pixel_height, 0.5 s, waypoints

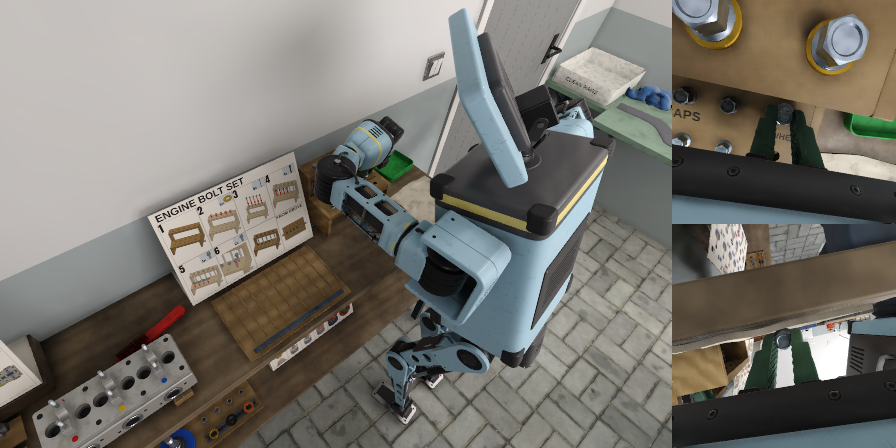R 469 981 976, -60 43 -68, 75 -1 -66, 16. L 165 888 997, -18 96 22, 77 0 64, 16. Base. Camera 1002, 5 76 65, 100 -7 0

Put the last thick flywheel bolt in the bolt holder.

R446195033499499500484 L365171110500500500515 B500500500
